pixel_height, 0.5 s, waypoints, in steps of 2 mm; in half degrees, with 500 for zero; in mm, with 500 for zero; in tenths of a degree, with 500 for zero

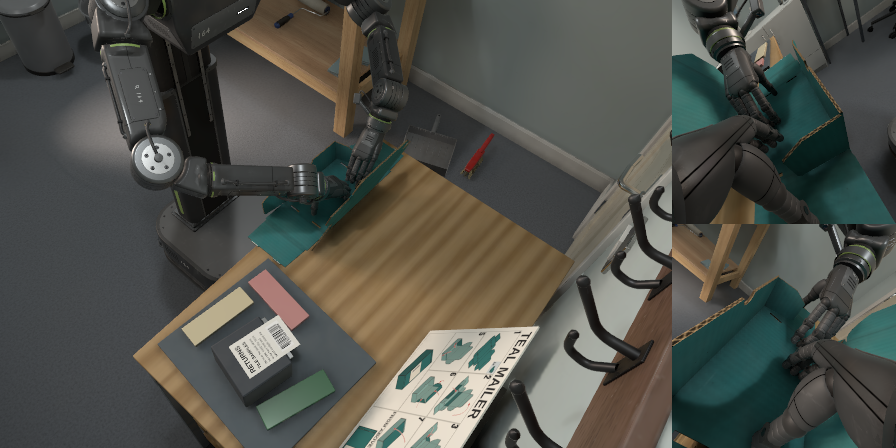R 48 1034 767, 1 100 1, 71 -2 71, 75, tips 12 -4 104, 18 83 105, 3 83 105, -10 83 102, -24 83 88. L 126 1023 881, -4 100 5, 44 -2 90, 81, tips 13 11 103, 18 -89 104, 4 -90 105, -11 -90 102, -23 -87 86. Base. Camera 1868, 6 83 56, 100 -7 0

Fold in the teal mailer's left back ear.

R325203412499500502485t501505501i500500500m500493502r500500500l501500500 L357170420499498498500t501500500i500499499m500500500r500500500l500499499 B500500500
